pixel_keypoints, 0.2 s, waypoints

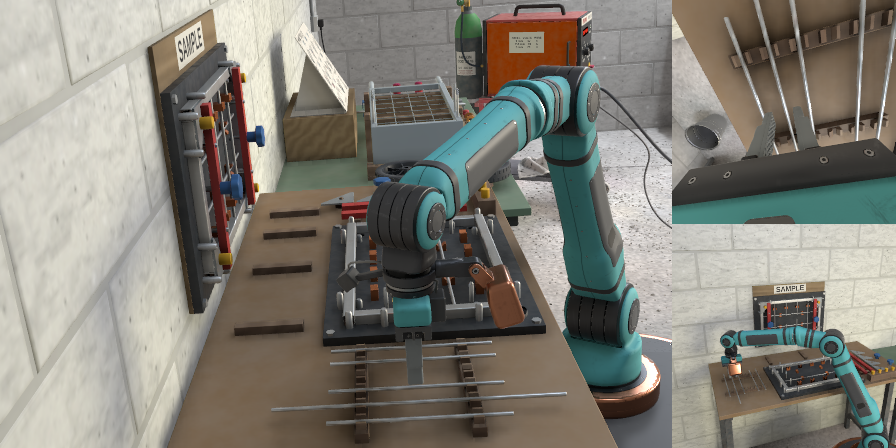R 108 199 1144, 8 93 35, 4 -35 93, 26. Camera 663, -8 -94 -34

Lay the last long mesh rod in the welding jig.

R573600501578731501576705501
